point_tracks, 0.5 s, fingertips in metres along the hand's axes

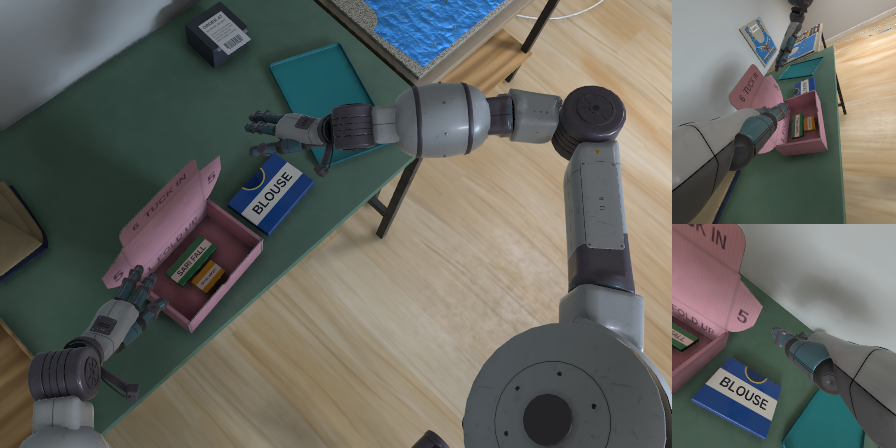R -95 -151 1538, -11 39 91, -80 -57 15, 40, tips 87 118 96, 37 172 125, 6 185 131. L -395 218 1297, -11 39 91, -19 89 -40, 36, tips 74 -128 92, 37 -178 119, 6 -190 126. Base. Camera 1509, 11 -39 -91
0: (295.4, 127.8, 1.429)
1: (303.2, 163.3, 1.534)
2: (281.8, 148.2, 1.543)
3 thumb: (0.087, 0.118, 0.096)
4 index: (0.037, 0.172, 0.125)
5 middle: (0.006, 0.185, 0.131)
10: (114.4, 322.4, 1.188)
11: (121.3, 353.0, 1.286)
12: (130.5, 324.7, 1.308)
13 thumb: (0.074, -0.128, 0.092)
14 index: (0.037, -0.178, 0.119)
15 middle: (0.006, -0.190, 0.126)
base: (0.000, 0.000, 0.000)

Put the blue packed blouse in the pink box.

0: (294.9, 121.7, 1.426)
1: (301.0, 162.2, 1.524)
2: (282.7, 146.8, 1.538)
3 thumb: (0.072, 0.127, 0.093)
4 index: (0.037, 0.178, 0.120)
5 middle: (0.006, 0.190, 0.125)
10: (132.6, 309.5, 1.196)
11: (148.0, 342.4, 1.295)
12: (150.8, 314.1, 1.317)
13 thumb: (0.072, -0.128, 0.092)
15 middle: (0.006, -0.190, 0.125)
